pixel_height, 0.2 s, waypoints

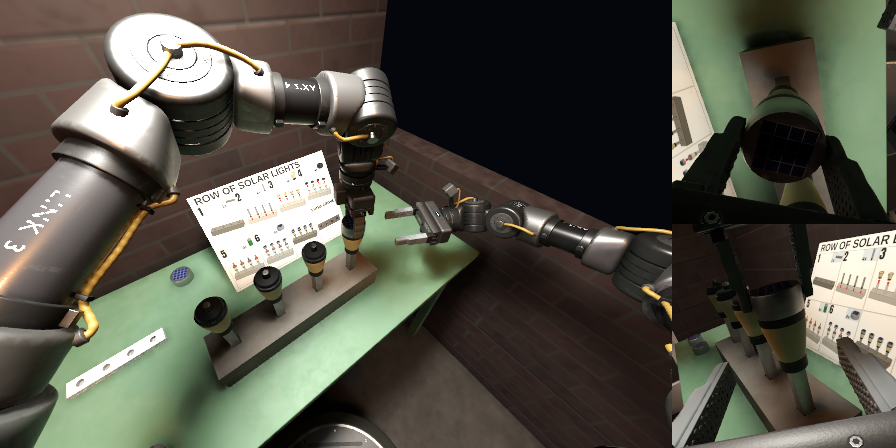R 148 440 424, -99 7 -13, -13 0 99, 80. L 42 410 410, 0 100 0, 23 0 -97, 59. Base. Camera 661, 0 71 70, 100 0 0

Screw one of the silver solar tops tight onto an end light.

R393226221 L352222251500500500493
